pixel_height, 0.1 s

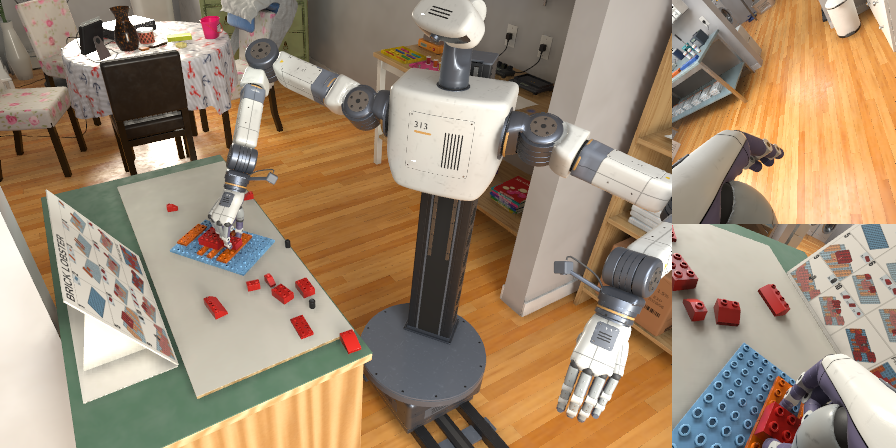R -284 844 1101, 0 100 -1, -41 -1 -91, 15, tips 15 26 124, 15 67 125, 7 45 63, -10 43 56, -22 42 51. L 416 761 570, 0 100 0, 58 0 82, 96, tips 15 12 123, 21 -106 124, 4 -106 125, -13 -107 122, -28 -104 102. Base. Camera 888, 0 58 81, 100 1 0

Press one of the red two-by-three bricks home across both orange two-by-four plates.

R233241040500500500485t502521493i504479493m500500500r500500500l500500500 L574383127 B500500500
